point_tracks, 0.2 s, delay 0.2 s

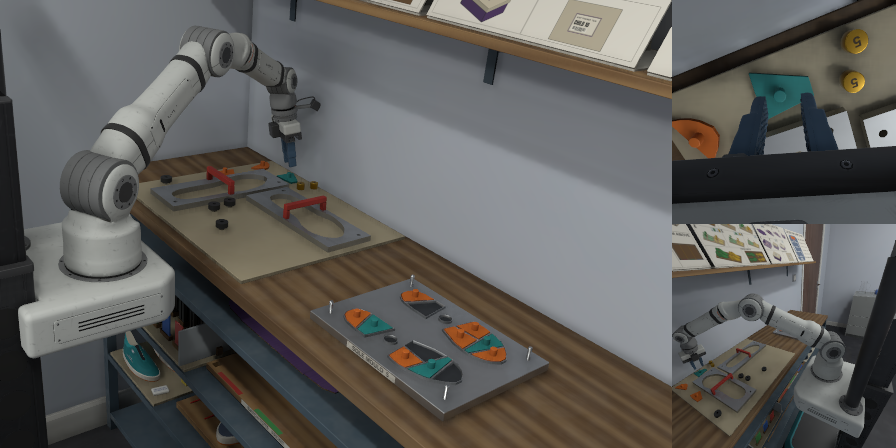R -126 -175 2068, 7 89 46, 38 40 -83, 28. Base. Camera 763, 9 -91 -41
0: (284.4, 117.5, 2.013)
1: (286.1, 156.2, 2.088)
2: (291.9, 162.0, 2.048)
base: (0.000, 0.000, 0.000)

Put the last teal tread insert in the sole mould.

0: (284.0, 120.9, 2.019)
1: (285.8, 159.2, 2.095)
2: (291.6, 165.1, 2.055)
